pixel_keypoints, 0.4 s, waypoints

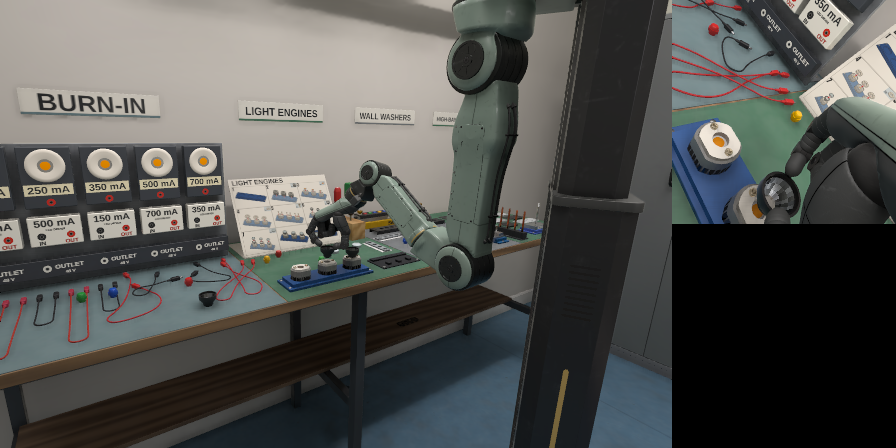R -24 72 1120, -5 96 26, -89 -17 43, 21, tips 23 28 129, 23 83 131, 8 54 76, -13 51 67. Base. Camera 1233, 2 -97 -24

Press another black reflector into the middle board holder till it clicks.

R493487507494546509487544503t502516494i503484493m500500501r500499501 B500500500
